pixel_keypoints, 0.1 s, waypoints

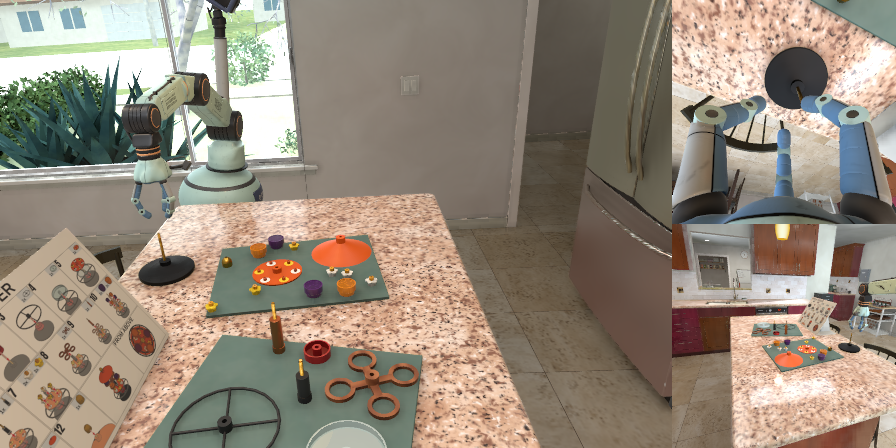R -477 -35 1349, 5 93 37, -8 38 -92, 46, tips 0 -32 147, 27 15 146, -27 15 146. Base. Camera 1590, -6 -91 -42

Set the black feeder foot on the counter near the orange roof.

R315425492329481496318496490t500500500i500500500m500500500 B500500500
